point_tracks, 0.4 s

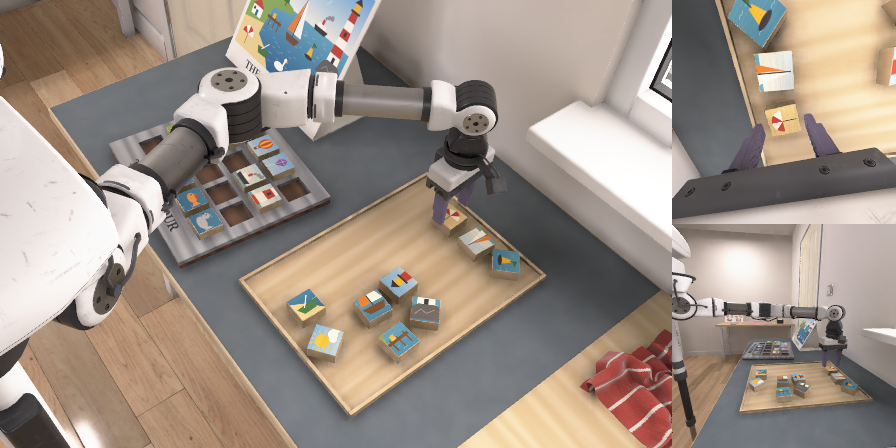R 201 -29 1246, -3 65 76, -74 50 -45, 55. Base. Camera 982, 3 -64 -76
0: (462.2, 156.6, 1.155)
1: (465.1, 195.8, 1.263)
2: (436.1, 216.9, 1.229)
base: (0.000, 0.000, 0.000)

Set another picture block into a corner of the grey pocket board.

0: (460.4, 162.9, 1.168)
1: (463.3, 201.0, 1.276)
2: (434.8, 222.3, 1.242)
